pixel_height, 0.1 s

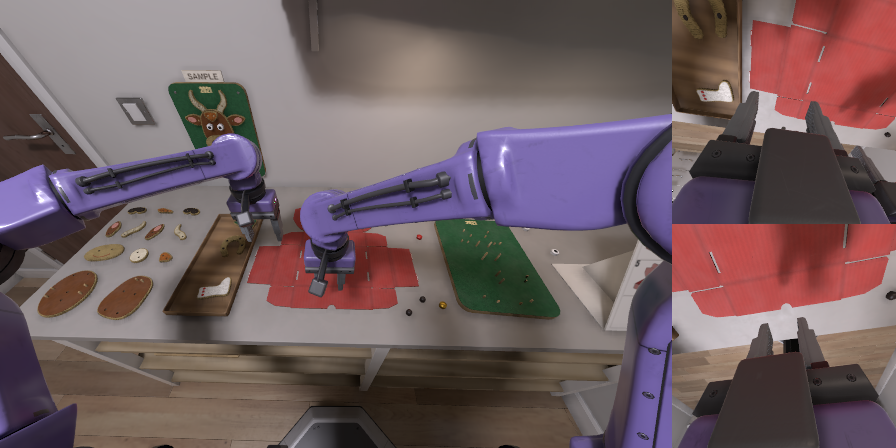R -13 453 265, -1 100 0, 100 1 -1, 35. L -179 417 379, 2 100 -1, 100 -2 0, 64. Base. Head 0 45. Camera 562, 0 71 71, 100 0 0

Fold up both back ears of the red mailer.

R346266101500500502500 L272229112501501497471 B500500500
